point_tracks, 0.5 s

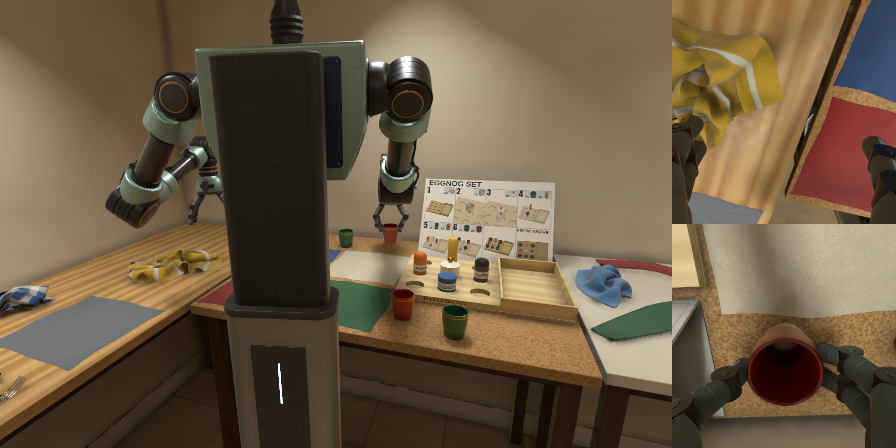R 200 13 1430, 3 96 28, -94 -7 33, 49, tips 0 -33 145, 12 33 147, -12 33 146. L -401 -14 1285, 3 96 28, 99 0 -12, 126, tips 0 75 145, 12 -74 147, -12 -74 147. Base. Camera 510, -2 -96 -28
0: (389.9, 194.2, 1.397)
1: (399.0, 227.1, 1.418)
2: (380.4, 225.8, 1.441)
3: (0.000, -0.033, 0.145)
4: (0.012, 0.033, 0.147)
5: (-0.012, 0.033, 0.146)
10: (208.6, 182.6, 1.252)
11: (234.4, 218.7, 1.277)
12: (191.9, 218.6, 1.293)
13: (0.000, 0.075, 0.145)
14: (0.012, -0.074, 0.147)
15: (-0.012, -0.074, 0.147)
base: (0.000, 0.000, 0.000)

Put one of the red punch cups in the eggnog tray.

0: (406.4, 197.4, 1.324)
1: (413.6, 231.9, 1.348)
2: (398.0, 230.7, 1.366)
3: (0.000, -0.024, 0.143)
4: (0.012, 0.026, 0.145)
5: (-0.012, 0.026, 0.145)
10: (208.7, 182.5, 1.251)
11: (234.5, 218.6, 1.276)
12: (192.0, 218.5, 1.293)
